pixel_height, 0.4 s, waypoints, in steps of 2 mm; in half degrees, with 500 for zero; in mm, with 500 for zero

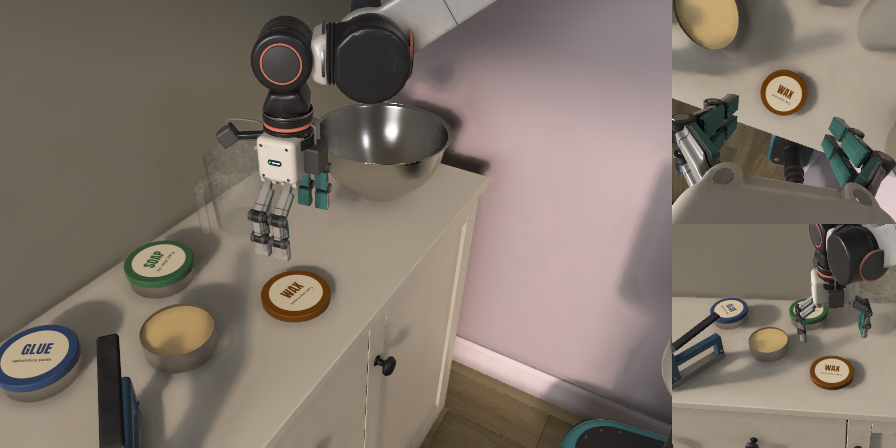R -59 482 673, 1 100 0, 38 0 93, 120. Camera 1413, 0 58 82, 100 0 0

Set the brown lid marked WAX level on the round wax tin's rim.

R291243452500500501500
